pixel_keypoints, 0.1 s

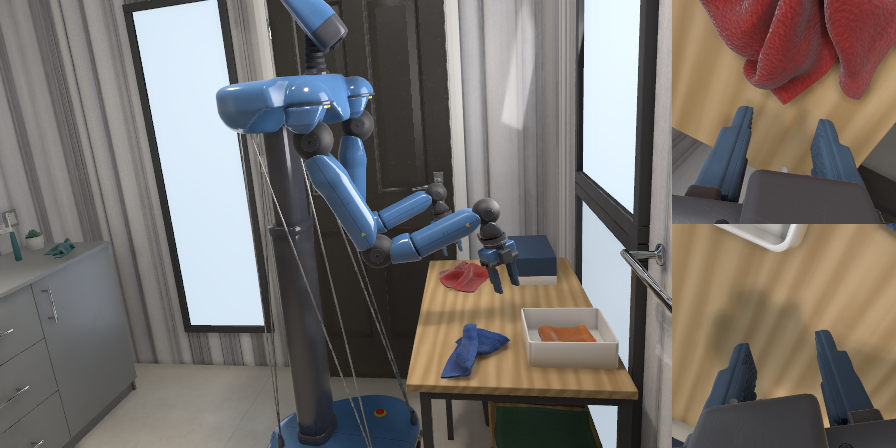R 484 173 1527, 32 93 21, -90 36 -25, 46. L 429 95 1981, 32 92 23, -95 31 10, 46. Base. Camera 712, -11 -96 -25

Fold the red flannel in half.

R651528530669577534653592529 L605494499604543499621535498 B500500500
